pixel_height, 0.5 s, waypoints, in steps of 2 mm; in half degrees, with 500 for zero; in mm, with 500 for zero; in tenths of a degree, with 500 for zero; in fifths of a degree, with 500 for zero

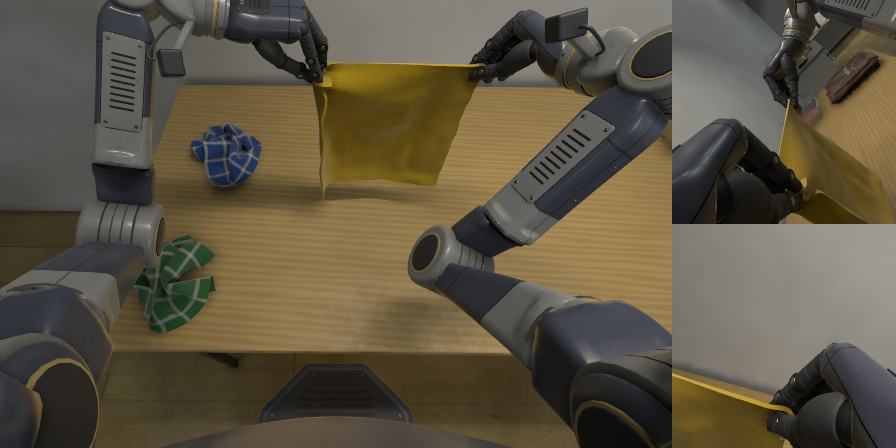R 213 318 445, -45 82 35, 10 -34 94, 0, tips 16 42 125, 21 53 126, 3 47 126, -12 47 122, -27 49 110. L -33 317 441, 46 87 18, -88 47 -1, 0, tips 15 -40 125, 22 -50 126, 5 -49 126, -13 -47 122, -28 -49 109. Base. Head 0 60. Camera 1479, 0 87 49, 100 0 0

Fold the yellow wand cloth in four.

R486086577509478493501t504539477i497476488m503489493l500500500 L320107577498498501500t505460478i495524488m500513493r500499500l500500500 B500500500 E500500
